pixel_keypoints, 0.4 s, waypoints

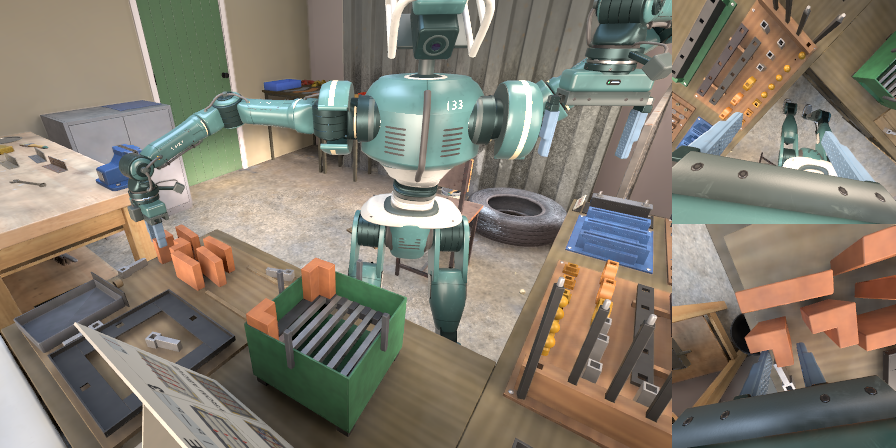R -485 43 975, 2 88 48, 74 31 -59, 35. L 410 -124 592, 2 88 48, -99 -5 14, 110. Base. Camera 574, -2 -88 -48

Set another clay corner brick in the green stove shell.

R312464503321521491325524512 L769270500 B500500500
